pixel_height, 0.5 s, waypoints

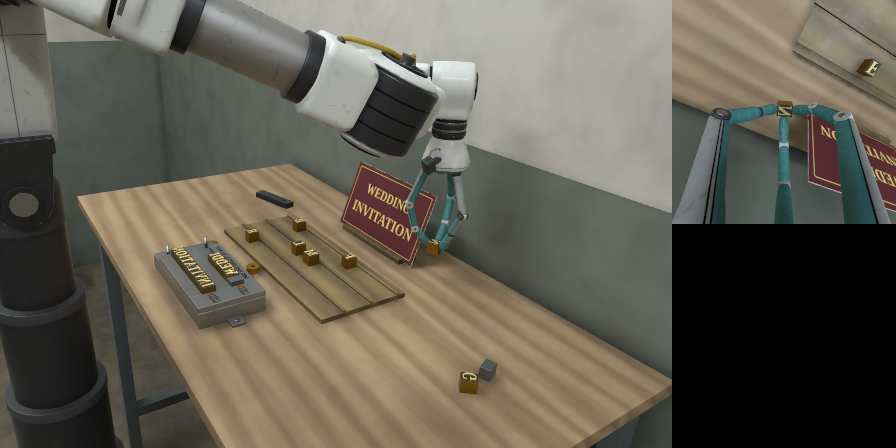R 207 446 960, 1 100 0, -48 0 88, 16, tips 0 -17 199, 14 12 200, -7 4 196. Base. Camera 529, 1 40 92, 100 -3 0

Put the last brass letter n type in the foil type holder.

R360236095501454494485t500509497i492487496m501500500 B500500500
